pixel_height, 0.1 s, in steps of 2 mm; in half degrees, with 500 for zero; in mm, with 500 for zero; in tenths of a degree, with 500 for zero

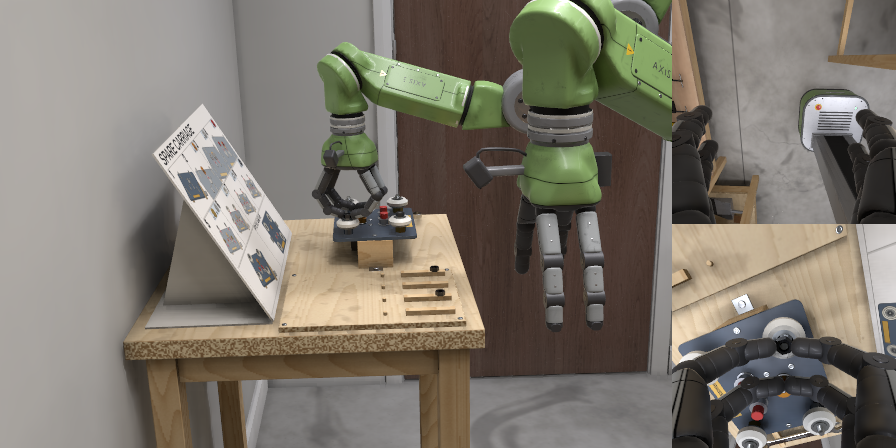R 6 435 1430, 0 100 0, -93 0 36, 11, tips 19 -13 131, 18 14 131, -18 7 129, -18 -7 128. L 203 326 800, 0 100 0, 1 0 100, 126, tips 18 74 147, 18 -74 147, -18 -74 147, -18 74 147. Base. Camera 1336, -1 30 95, 100 5 0

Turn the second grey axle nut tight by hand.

R346216450500443500504t500497500i500501500m500503500r500497500 L554286505 B500500500
